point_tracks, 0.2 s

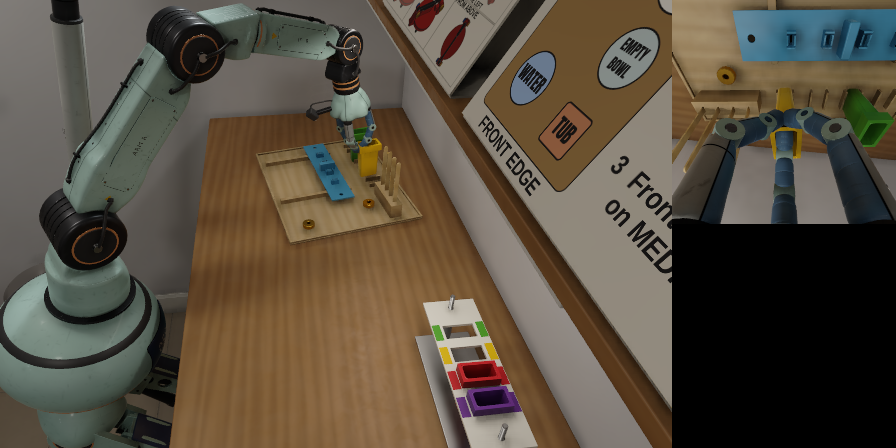R 49 -188 1261, 16 74 65, 21 -67 71, 3, tips 0 -7 146, 7 3 146, -12 7 147. Base. Camera 756, 0 -79 -62
0: (348.1, 99.8, 1.183)
1: (354.6, 147.3, 1.253)
2: (356.3, 141.9, 1.269)
3: (0.000, -0.007, 0.146)
4: (0.007, 0.003, 0.146)
5: (-0.012, 0.007, 0.147)
base: (0.000, 0.000, 0.000)

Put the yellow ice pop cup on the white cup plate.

0: (333.4, 94.4, 1.152)
1: (341.4, 143.0, 1.223)
2: (343.1, 138.2, 1.237)
3: (0.000, 0.001, 0.143)
4: (-0.004, -0.002, 0.139)
5: (0.002, -0.001, 0.140)
